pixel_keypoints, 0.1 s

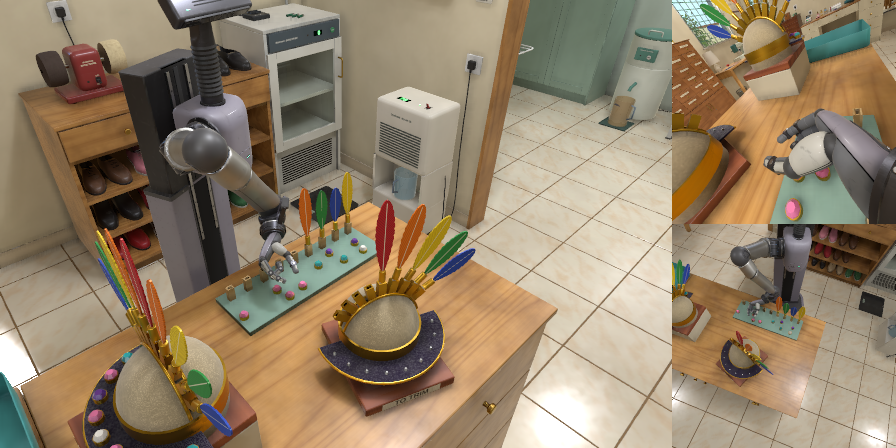R -112 118 1116, 69 66 -30, -71 55 -44, 13, tips 13 21 105, 13 58 105, 6 36 62, -8 34 55. Base. Camera 839, -1 -81 -58

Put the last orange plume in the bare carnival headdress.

R422499553457542552443555551t500500500i500500500m500500500r500500500 B500500500
